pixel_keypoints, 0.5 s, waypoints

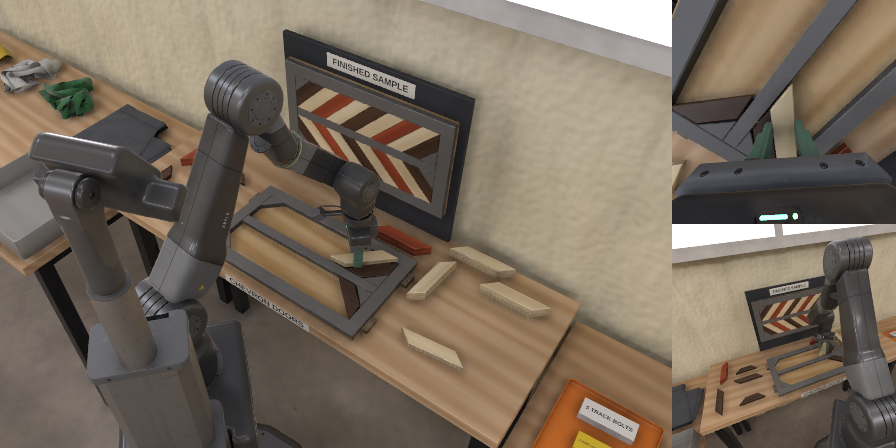R 49 76 1461, 1 71 70, -14 -70 70, 30. Base. Camera 1124, -1 -71 -70

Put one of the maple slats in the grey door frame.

R522498502523561504520542499 B500500500
